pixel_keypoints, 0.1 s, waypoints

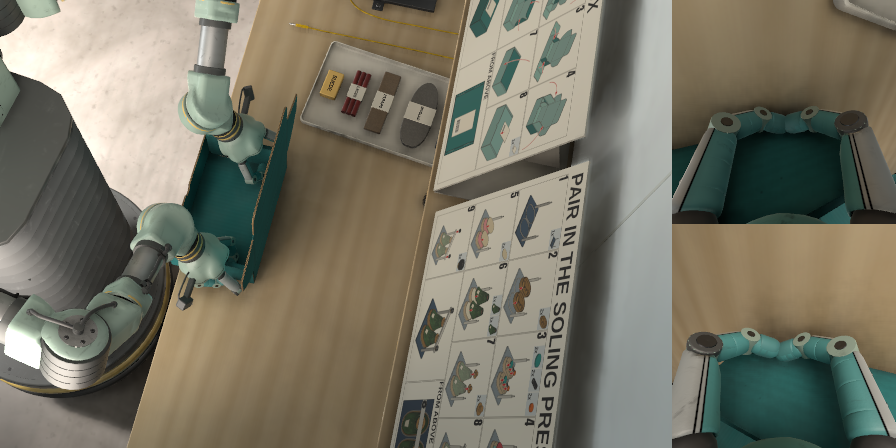R -200 106 1645, 35 43 83, -65 -53 55, 8, tips 0 -13 129, 1 -1 130, -18 10 128. L -136 -129 1736, 40 32 86, 87 -43 -24, 4, tips 0 7 133, 3 -1 134, -17 -9 128. Base. Camera 1593, 4 -35 -94

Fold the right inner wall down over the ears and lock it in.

R364566495399607496393596494t500506496i485495488m507496496 L404382499440412498427422499t500484487i477513477m514507492 B500500500
